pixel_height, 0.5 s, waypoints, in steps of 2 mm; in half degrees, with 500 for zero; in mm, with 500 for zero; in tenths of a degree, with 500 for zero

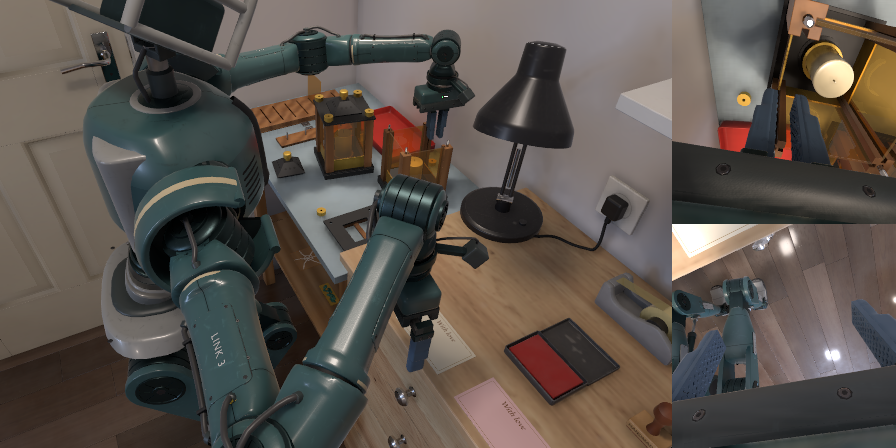R 82 564 425, 0 100 -1, 30 -1 -95, 110. L 238 657 1066, 1 100 -1, -96 1 -29, 13. Base. Camera 1597, 0 67 75, 100 0 0

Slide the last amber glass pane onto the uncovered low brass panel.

R396325516501500500500 L414102494500441501509 B500500500
